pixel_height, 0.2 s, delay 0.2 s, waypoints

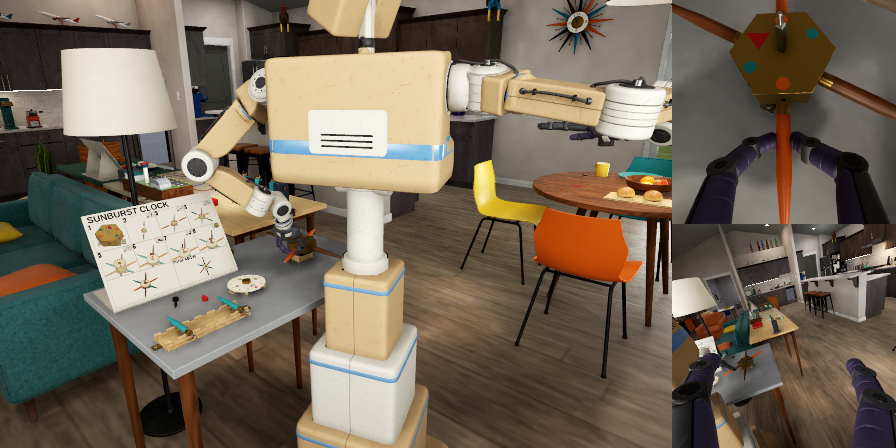R 577 143 1170, -55 14 82, 82 27 50, 126, tips 0 -74 146, 0 74 147. L -164 573 1455, 11 87 48, 98 0 -22, 8, tips 0 12 145, 0 -12 146. Base. Camera 637, -1 31 95, 100 2 0

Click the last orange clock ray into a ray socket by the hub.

R559131494 L293250064500501500492t500465475i500550457 B500500500
